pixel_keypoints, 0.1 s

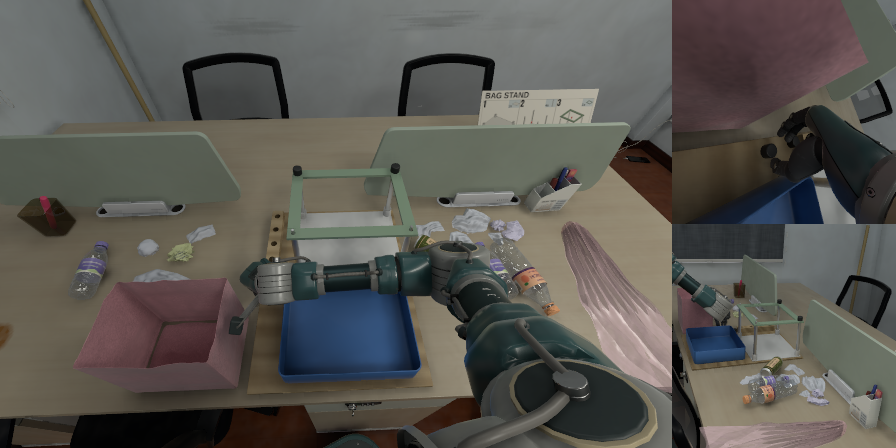R -179 175 722, 10 54 84, -79 -46 39, 35, tips 15 22 124, 24 72 125, 6 71 125, -10 40 66, -21 39 60. Base. Head -24 49. Camera 1469, 0 -65 -76

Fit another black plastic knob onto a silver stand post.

R414580527438616521422595525t500500500i500501501m500500500r500500500l500500500 B500500500
